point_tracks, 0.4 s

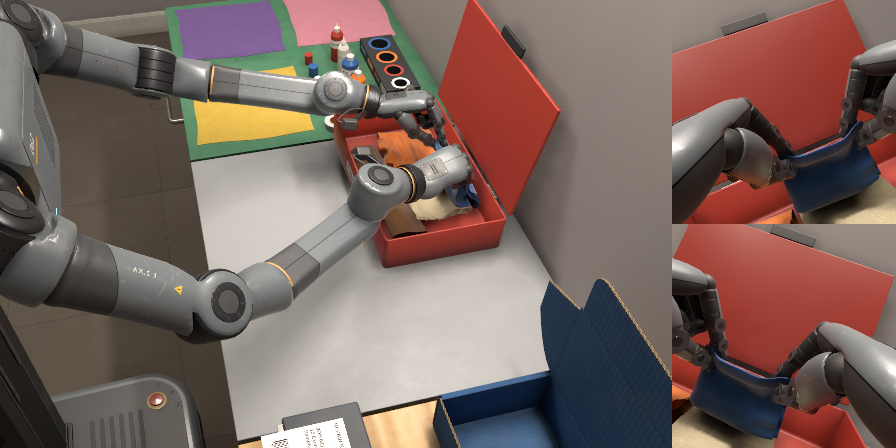R 221 -92 1303, 44 17 88, 79 -54 -29, 0, tips 15 38 124, 24 54 126, 6 45 63, -14 43 57. L 196 -160 1366, 61 69 38, -79 54 29, 0, tips 16 -38 124, 24 -53 126, 6 -45 63, -14 -43 56. Base. Camera 971, 1 -69 -72
0: (435.7, 156.2, 1.197)
1: (451.6, 175.8, 1.306)
2: (460.8, 169.6, 1.300)
3: (0.015, 0.038, 0.124)
4: (0.024, 0.054, 0.126)
5: (0.006, 0.045, 0.063)
6: (-0.014, 0.043, 0.057)
10: (401.2, 91.3, 1.321)
11: (433.2, 142.2, 1.369)
12: (441.9, 136.2, 1.363)
13: (0.016, -0.038, 0.124)
14: (0.024, -0.053, 0.126)
15: (0.006, -0.045, 0.063)
16: (-0.014, -0.043, 0.056)
base: (0.000, 0.000, 0.000)

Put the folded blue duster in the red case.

0: (434.3, 158.4, 1.200)
1: (447.5, 179.6, 1.310)
2: (457.0, 173.7, 1.305)
3: (0.018, 0.051, 0.120)
4: (0.022, 0.039, 0.120)
6: (-0.013, 0.043, 0.056)
10: (400.2, 94.6, 1.326)
11: (429.6, 146.7, 1.375)
12: (438.5, 141.0, 1.370)
13: (0.018, -0.052, 0.120)
14: (0.023, -0.037, 0.119)
16: (-0.013, -0.042, 0.056)
